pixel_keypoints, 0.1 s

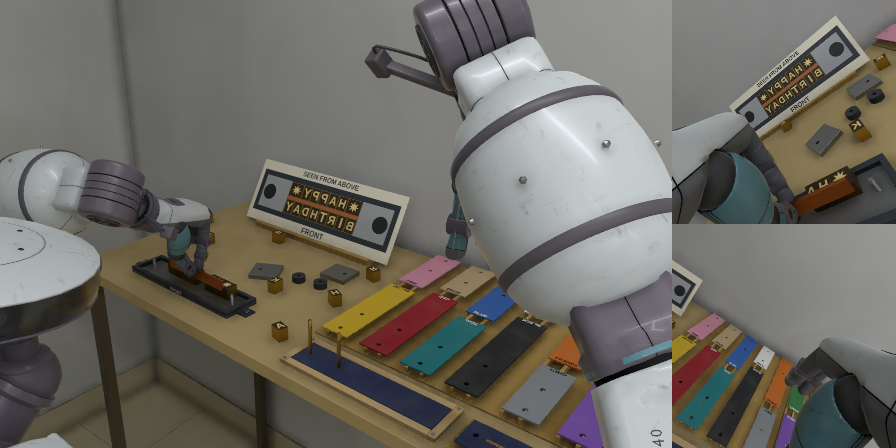R 173 1 725, -1 92 38, 64 -29 71, 119, tips 21 -14 152, 30 130 154, 6 130 155. L -256 71 1147, 0 78 62, -47 55 -69, 0, tips 21 -48 153, 25 -68 155, 9 -56 79. Base. Camera 562, 1 -92 -38

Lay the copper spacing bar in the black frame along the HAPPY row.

R662344500 L344486497354566502361555501t501489496i502510496m500501501 B500500500
